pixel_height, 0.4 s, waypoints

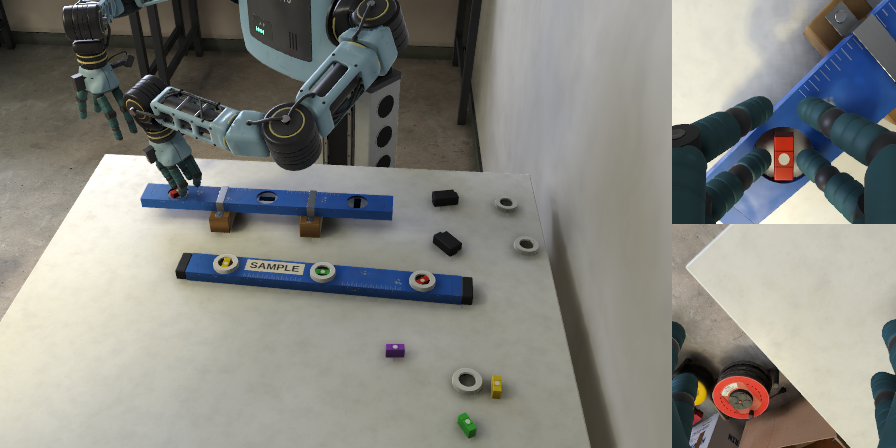R -497 772 1297, 0 100 0, 75 0 -66, 112, tips 19 -66 131, 19 66 131, -19 66 131, -19 -66 131. L -320 851 1176, 16 98 14, 64 1 -77, 14, tips 19 16 131, 19 -14 131, -19 -16 131, -19 16 131. Base. Camera 929, 0 63 77, 100 0 0

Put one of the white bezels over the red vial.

R106119158500502499500 L184178089500500500520t500514500i500485500m500486500r500513500 B500500500
